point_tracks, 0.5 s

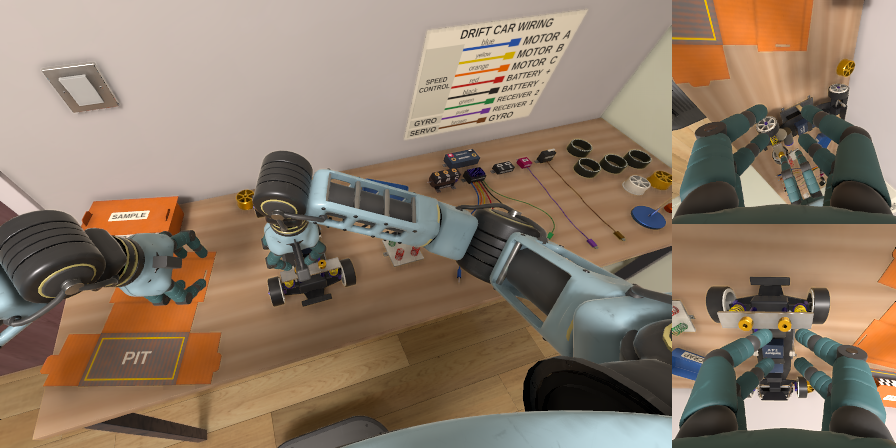R -76 56 584, -5 47 88, -95 24 -18, 23, tips 19 -20 131, 19 19 131, -19 19 131, -19 -19 131. L -242 74 514, 14 20 97, -4 -98 20, 34, tips 19 25 131, 19 -25 131, -19 -25 131, -19 25 131. Base. Head -17 53. Camera 656, 0 -60 -80
0: (289.3, 223.2, 0.478)
1: (305.4, 250.0, 0.588)
2: (283.1, 256.0, 0.580)
3: (0.019, -0.020, 0.131)
4: (0.019, 0.019, 0.131)
5: (-0.019, 0.019, 0.131)
6: (-0.019, -0.019, 0.131)
10: (132.0, 262.4, 0.397)
11: (189.4, 251.2, 0.519)
12: (187.6, 284.4, 0.508)
13: (0.019, 0.025, 0.131)
14: (0.019, -0.025, 0.131)
15: (-0.019, -0.025, 0.131)
16: (-0.019, 0.025, 0.131)
base: (0.000, 0.000, 0.000)
head: (-0.299, 0.920)

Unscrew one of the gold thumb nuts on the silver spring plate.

0: (288.5, 224.2, 0.480)
1: (305.9, 251.1, 0.589)
2: (283.1, 255.7, 0.583)
4: (0.019, 0.020, 0.131)
5: (-0.019, 0.020, 0.131)
6: (-0.019, -0.020, 0.131)
10: (132.6, 262.0, 0.397)
11: (189.8, 250.4, 0.519)
12: (188.0, 284.6, 0.508)
13: (0.019, 0.026, 0.131)
14: (0.019, -0.027, 0.131)
15: (-0.019, -0.026, 0.131)
16: (-0.019, 0.026, 0.131)
